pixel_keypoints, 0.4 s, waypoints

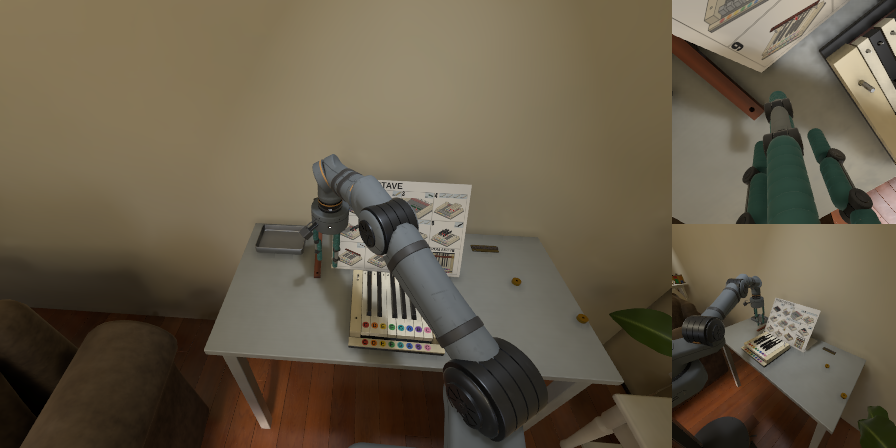R -18 98 931, -2 74 67, 100 2 0, 46. Base. Camera 800, 0 -75 -67

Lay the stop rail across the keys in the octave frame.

R481507552472546548493547549 B500500500
